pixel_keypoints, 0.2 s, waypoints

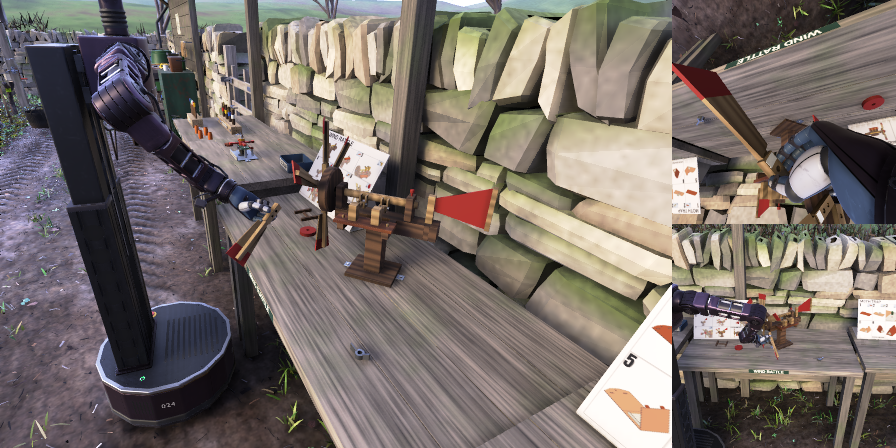R -170 -26 956, 86 15 -48, 30 61 73, 12, tips 12 26 104, 19 51 105, 4 50 105, -9 36 47, -18 35 43. Base. Camera 617, 3 -90 -44

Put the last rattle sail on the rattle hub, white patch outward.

R414460561450459591453466581t501523491i499488495m500489494r500500500l500500500 B500501500
